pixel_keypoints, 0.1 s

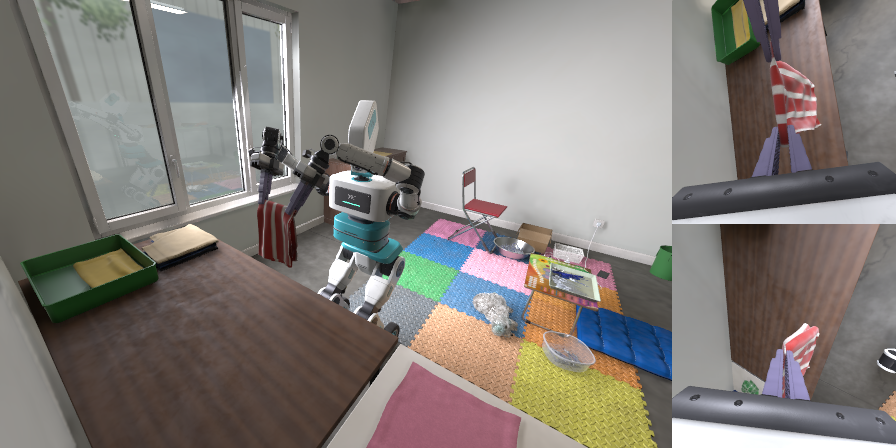R -273 -85 1049, -10 99 -12, 52 15 84, 5. L -154 -44 968, -52 84 16, 52 16 84, 15. Base. Camera 1478, 3 -91 -41

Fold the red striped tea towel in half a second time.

R431419500425465505428466496 L472435500457481495453479504
